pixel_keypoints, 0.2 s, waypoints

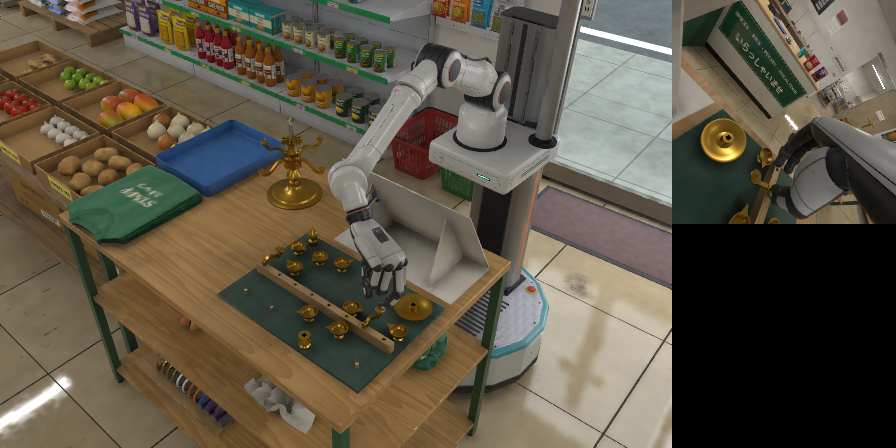R 100 176 1591, -16 90 40, 75 37 -55, 29, tips 22 42 177, 34 91 178, 9 92 178, -14 57 94, -30 55 84. Base. Camera 2041, -1 -79 -61

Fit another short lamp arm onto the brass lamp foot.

R548540501532599499545611502t500500500r500500499l500500500 B500500500
